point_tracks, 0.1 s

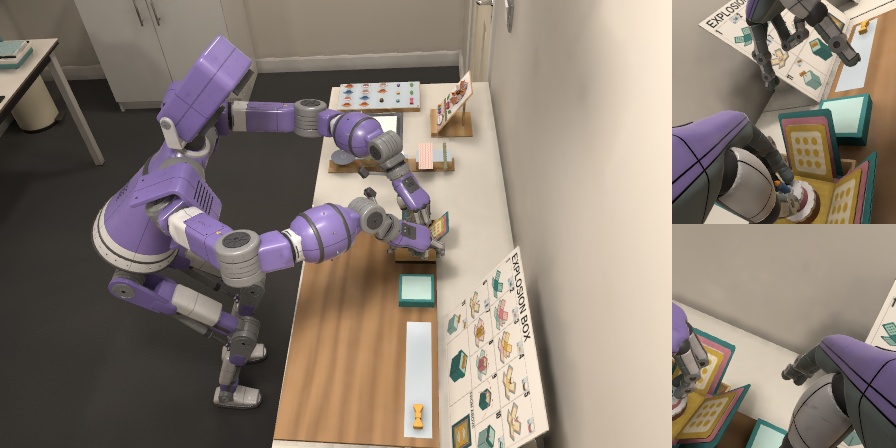R 193 65 1494, 12 50 86, 99 0 -14, 96, tips 15 -12 123, 23 102 125, 6 106 126, -10 40 66. L 206 1 1621, 15 74 66, -60 -47 65, 12, tips 15 -38 124, 21 -66 125, 4 -65 125, -10 -40 66. Base. Camera 1269, -10 -70 -71
0: (413.5, 225.4, 1.391)
1: (390.1, 249.2, 1.502)
2: (437.8, 249.7, 1.486)
3: (0.015, -0.012, 0.123)
4: (0.023, 0.102, 0.125)
5: (0.006, 0.106, 0.126)
6: (-0.010, 0.040, 0.066)
10: (409.3, 188.6, 1.542)
11: (408.1, 220.8, 1.631)
12: (416.3, 226.4, 1.610)
13: (0.015, -0.038, 0.124)
14: (0.021, -0.066, 0.125)
15: (0.004, -0.065, 0.125)
16: (-0.010, -0.040, 0.066)
base: (0.000, 0.000, 0.000)

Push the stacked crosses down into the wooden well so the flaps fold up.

0: (413.9, 225.6, 1.391)
1: (390.4, 249.4, 1.502)
2: (438.1, 249.9, 1.486)
3: (0.016, -0.013, 0.123)
4: (0.024, 0.106, 0.124)
5: (0.006, 0.106, 0.125)
6: (-0.010, 0.040, 0.065)
10: (409.6, 193.1, 1.552)
11: (407.9, 224.4, 1.643)
12: (416.5, 230.5, 1.621)
13: (0.013, -0.036, 0.123)
15: (0.005, -0.065, 0.125)
